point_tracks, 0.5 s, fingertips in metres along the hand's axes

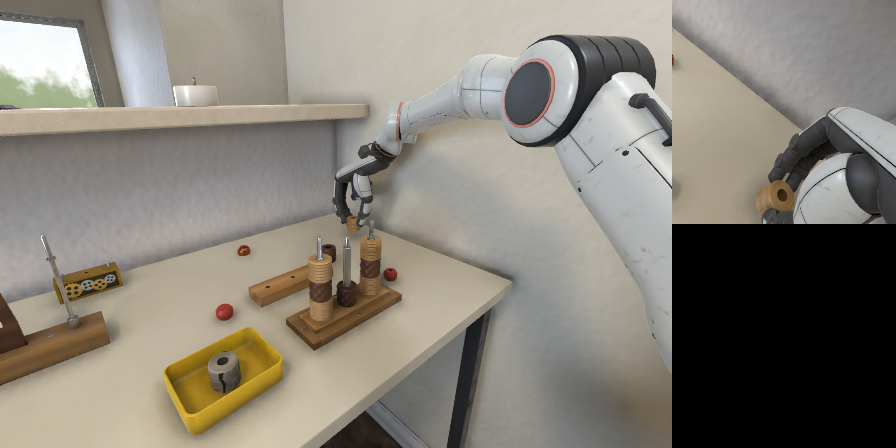R 47 -17 886, 1 93 36, -68 -26 69, 29, tips 21 40 177, 34 89 179, 8 91 178, -14 57 88, -30 57 79. Base. Camera 360, -1 -93 -36
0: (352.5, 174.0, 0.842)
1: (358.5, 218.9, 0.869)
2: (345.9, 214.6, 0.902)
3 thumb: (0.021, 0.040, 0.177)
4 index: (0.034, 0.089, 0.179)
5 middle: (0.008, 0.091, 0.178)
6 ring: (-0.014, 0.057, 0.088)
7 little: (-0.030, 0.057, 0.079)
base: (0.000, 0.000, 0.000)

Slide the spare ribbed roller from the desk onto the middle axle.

0: (351.6, 152.9, 0.731)
1: (356.5, 204.3, 0.764)
2: (345.6, 201.6, 0.784)
3 thumb: (0.024, 0.061, 0.171)
4 index: (0.031, 0.076, 0.175)
5 middle: (0.008, 0.083, 0.175)
6 ring: (-0.015, 0.059, 0.080)
7 little: (-0.030, 0.059, 0.073)
